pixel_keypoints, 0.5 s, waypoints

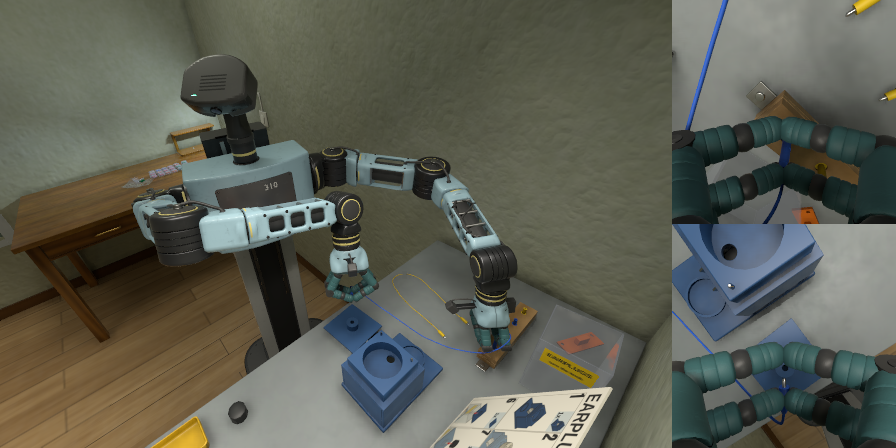R 39 176 702, 11 96 27, -99 13 -5, 0, tips 19 -7 109, 19 6 109, -19 7 109, -19 -7 109. L 351 271 706, 18 87 45, 11 -48 87, 0, tips 19 4 110, 19 -7 111, -19 -6 110, -19 6 110. Base. Camera 697, -8 -83 -55

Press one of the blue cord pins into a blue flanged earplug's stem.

R512543491518614501509614507t500501499i500498499m500498499r500502499 L653614500647663514653684487t500515499i500488499m500486499r500515499 B500500500
